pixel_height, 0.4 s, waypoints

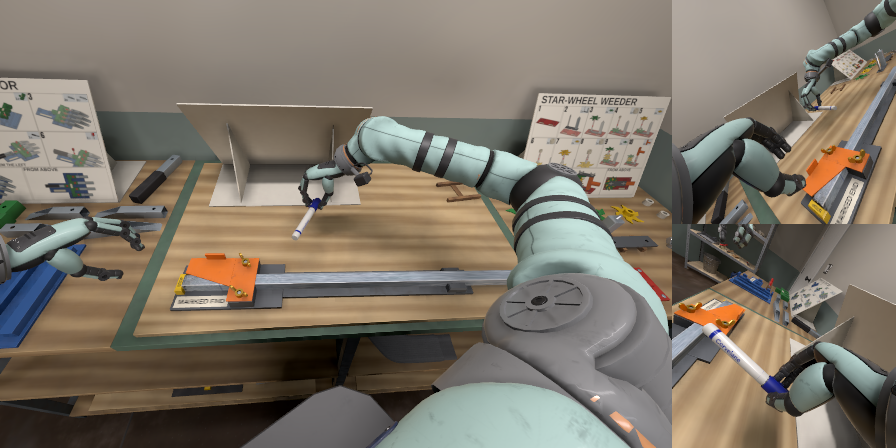R -26 428 440, -13 97 -18, -95 -7 30, 15, tips 13 25 104, 17 52 106, 3 53 105. L -299 353 227, 41 89 18, -35 34 -87, 33, tips 13 -16 105, 18 -62 106, 3 -63 106. Base. Head -33 44. Camera 550, 4 75 66, 100 -6 0

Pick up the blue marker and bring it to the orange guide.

R276208122497451511485t501514496i499491497m500496499 L204229177515541490500t500499500i500500500m500500500 B500500500 E500500
